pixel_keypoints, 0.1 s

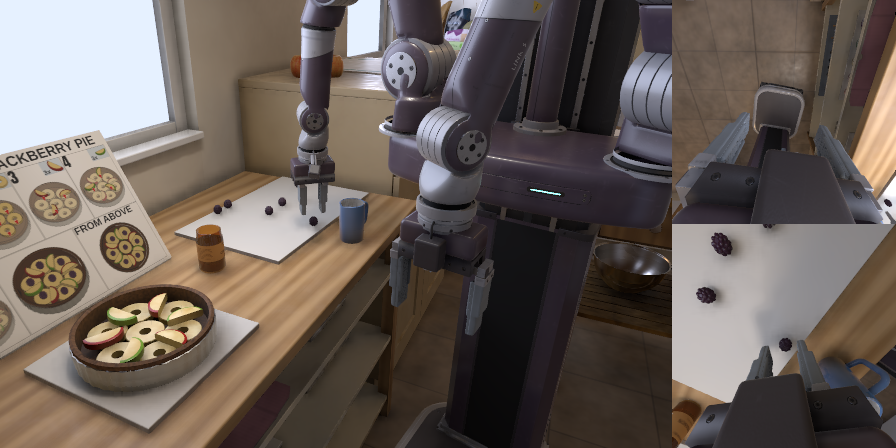R -56 -41 1150, -3 87 50, 96 -11 25, 37. L 129 109 624, 0 91 42, -81 -25 53, 94. Base. Camera 502, 0 -91 -42

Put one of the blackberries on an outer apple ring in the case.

R477412503465482503488479503 L606498500559602500639646500 B500500500
